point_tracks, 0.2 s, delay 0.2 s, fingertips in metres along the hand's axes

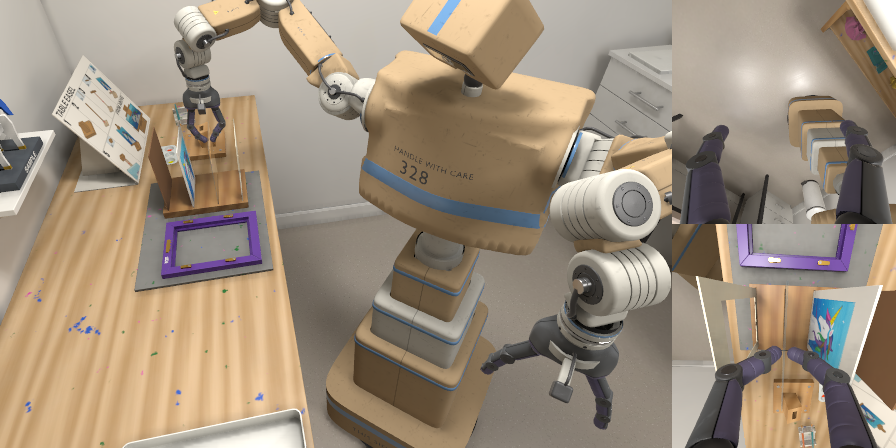R -352 -240 1227, -3 74 67, -98 12 -17, 6, tips 0 -11 146, 0 12 146. L 281 228 602, 0 74 67, -86 -35 38, 126, tips 0 75 146, 0 -74 147. Base. Camera 857, 0 -74 -67
0: (200.0, 95.8, 1.147)
1: (212.3, 136.0, 1.230)
2: (202.8, 136.8, 1.225)
3 thumb: (0.000, -0.011, 0.146)
4 index: (0.000, 0.012, 0.146)
10: (573.9, 341.6, 0.521)
11: (488.7, 365.8, 0.630)
12: (600.5, 418.7, 0.574)
13 thumb: (0.000, 0.075, 0.146)
14 index: (0.000, -0.074, 0.147)
base: (0.000, 0.000, 0.000)

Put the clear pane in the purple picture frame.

0: (200.0, 93.9, 1.144)
1: (211.2, 134.4, 1.226)
2: (203.8, 135.0, 1.222)
3 thumb: (0.000, -0.007, 0.146)
4 index: (0.000, 0.008, 0.147)
10: (573.6, 341.7, 0.521)
11: (488.5, 365.9, 0.630)
12: (600.3, 418.8, 0.574)
